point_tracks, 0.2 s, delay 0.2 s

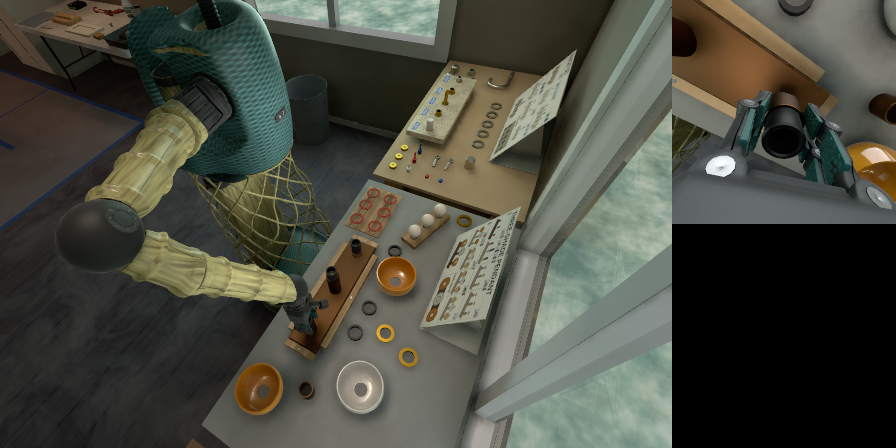R -94 319 1087, 10 60 79, -24 79 -57, 43. Base. Camera 1144, -10 -60 -80
0: (299.3, 305.9, 0.992)
1: (309.0, 311.7, 1.105)
2: (303.4, 330.2, 1.069)
base: (0.000, 0.000, 0.000)

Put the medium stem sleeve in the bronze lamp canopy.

0: (299.5, 306.5, 0.997)
1: (308.8, 313.6, 1.107)
2: (304.0, 329.3, 1.076)
